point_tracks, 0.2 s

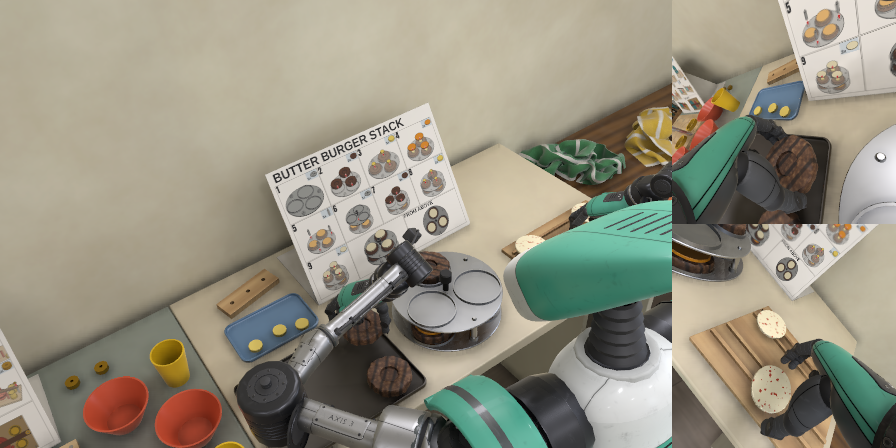R 555 38 1406, 11 76 64, -78 -33 53, 80, tips 15 -1 124, 23 94 126, 6 94 126, -10 40 66, -21 39 59. L 51 194 1285, 11 76 64, 95 12 -30, 76, tips 15 -2 125, 24 -93 126, 6 -93 125, -10 -41 57, -21 -41 52. Base. Camera 1038, -11 -76 -64
0: (604.6, 196.5, 1.329)
1: (619.9, 249.0, 1.380)
2: (573.4, 232.8, 1.432)
3: (0.015, -0.001, 0.124)
4: (0.023, 0.094, 0.126)
5: (0.006, 0.094, 0.126)
6: (-0.010, 0.040, 0.066)
7: (-0.021, 0.039, 0.059)
10: (355.8, 279.1, 1.208)
11: (385.2, 326.8, 1.271)
12: (337.8, 318.7, 1.300)
13: (0.015, -0.002, 0.125)
14: (0.024, -0.093, 0.126)
15: (0.006, -0.093, 0.125)
16: (-0.010, -0.041, 0.057)
17: (-0.021, -0.041, 0.052)
base: (0.000, 0.000, 0.000)

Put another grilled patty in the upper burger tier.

0: (604.8, 196.5, 1.329)
1: (620.0, 248.9, 1.380)
2: (573.6, 232.8, 1.432)
4: (0.024, 0.094, 0.126)
5: (0.006, 0.093, 0.125)
7: (-0.021, 0.039, 0.060)
10: (376.7, 258.5, 1.194)
11: (400.8, 309.6, 1.254)
12: (361.8, 298.3, 1.287)
13: (0.015, -0.011, 0.125)
14: (0.023, -0.090, 0.127)
15: (0.006, -0.087, 0.125)
17: (-0.021, -0.042, 0.051)
